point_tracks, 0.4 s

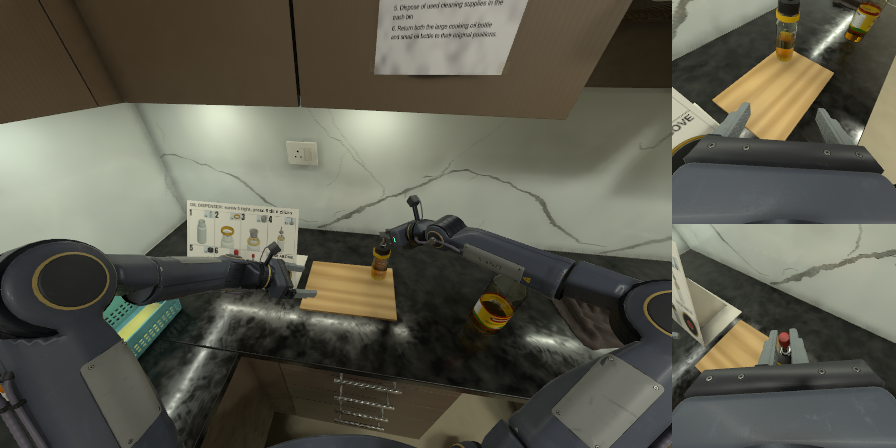R 162 28 724, -42 4 91, 86 -30 41, 15. L -91 171 677, 74 25 63, 44 53 -73, 95. Base. Camera 679, 0 -80 -59
0: (412.2, 231.7, 0.615)
1: (380.9, 233.5, 0.717)
2: (389.4, 230.1, 0.732)
10: (268.2, 275.4, 0.602)
11: (311.9, 294.0, 0.635)
12: (298.8, 266.8, 0.719)
base: (0.000, 0.000, 0.000)

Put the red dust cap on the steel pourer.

0: (411.5, 234.5, 0.621)
1: (381.3, 235.8, 0.724)
2: (388.3, 232.8, 0.736)
10: (268.2, 275.4, 0.602)
11: (311.9, 294.0, 0.635)
12: (298.9, 266.8, 0.719)
